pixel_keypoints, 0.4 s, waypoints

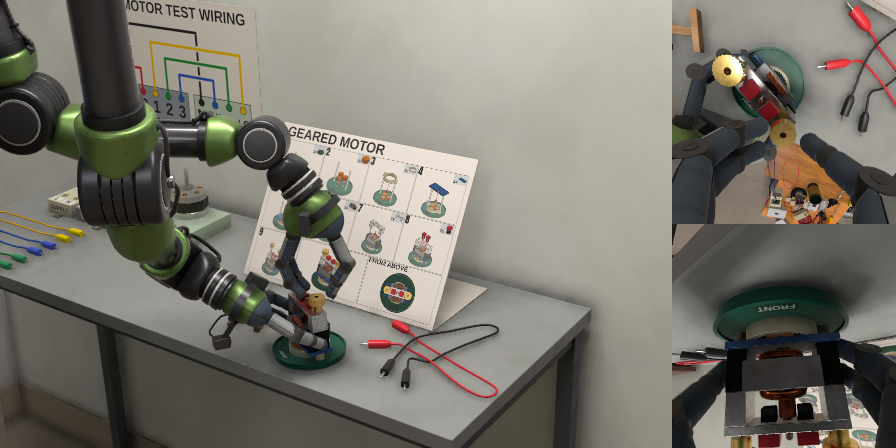R -49 163 1685, 75 39 54, -43 -34 84, 83, tips 0 -51 145, 12 49 146, -12 49 146. L -29 94 1622, 4 92 39, 95 9 -30, 28, tips 0 23 146, 12 -22 146, -12 -22 147. Base. Camera 855, -4 -92 -39

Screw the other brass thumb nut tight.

R407614500479672504457637496t500531497i500475498m500475498 L476493503497604502464599503t500500500i500500500m500500500 B500500500
